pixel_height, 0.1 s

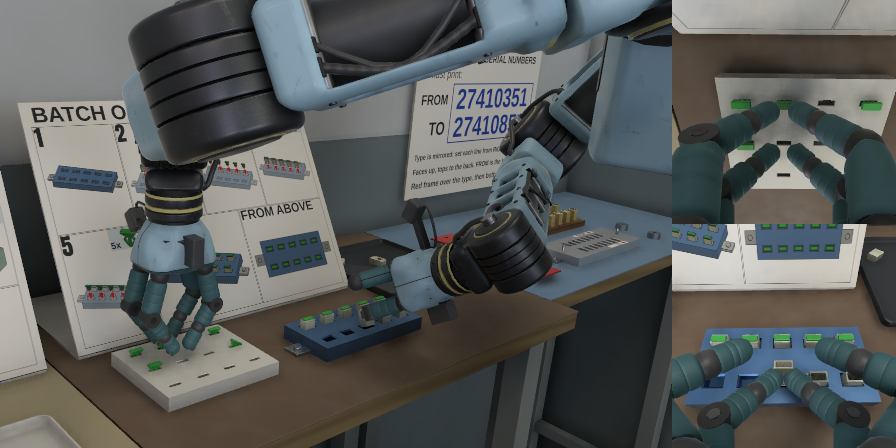R 69 337 860, -58 52 62, 73 0 68, 37, tips 19 -26 111, 19 27 111, -19 8 129, -19 -8 129. L -153 354 748, 1 100 0, 73 0 69, 5, tips 19 11 131, 19 -11 131, -19 -11 131, -19 10 131. Base. Camera 394, 2 27 96, 100 -8 0

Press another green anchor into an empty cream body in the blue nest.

R371300053514500512499t500500500i500499499m500495498r500505498 L171334038500500500501t500500500i500500500m500500500r500500500 B500500500
